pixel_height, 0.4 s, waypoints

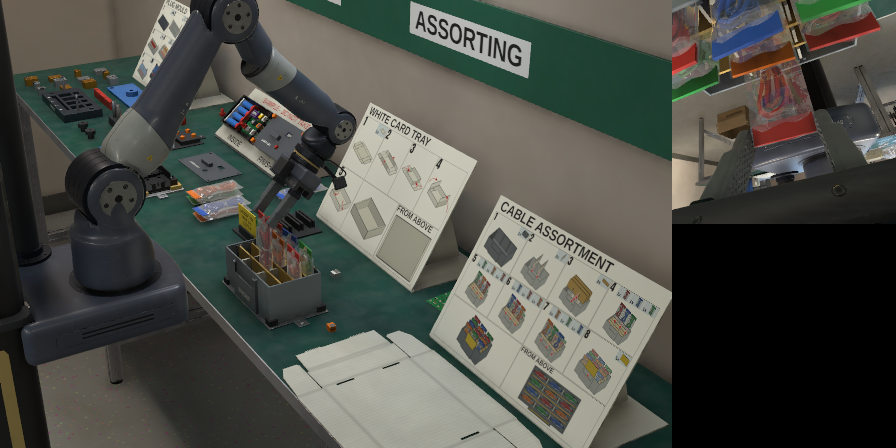R -140 810 1702, -60 74 -31, 46 0 -89, 55. Base. Camera 1000, 0 44 90, 100 0 0

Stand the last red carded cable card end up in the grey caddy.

R266233149500500500497 B500500500
